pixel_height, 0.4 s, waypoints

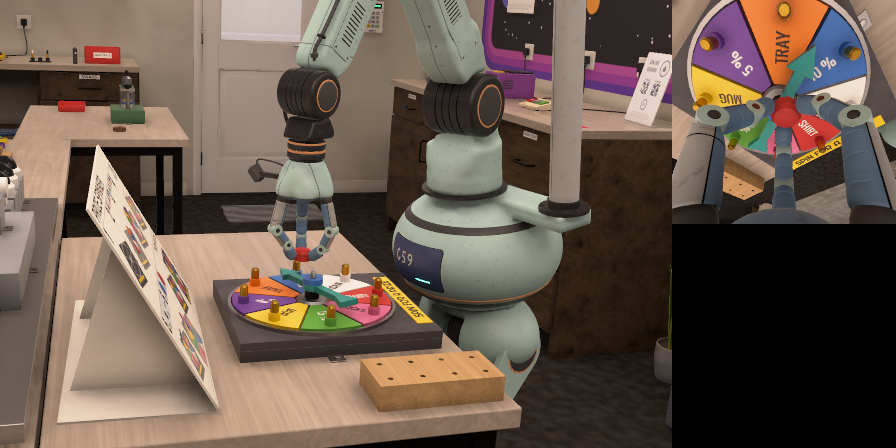R -36 385 1278, 0 100 1, 82 0 57, 25, tips 0 -19 145, 19 11 146, -18 10 146. Base. Camera 500, 1 26 97, 100 -5 0

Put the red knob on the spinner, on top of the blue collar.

R312254113499492499485t500510496i485491492m515493493 B500500500
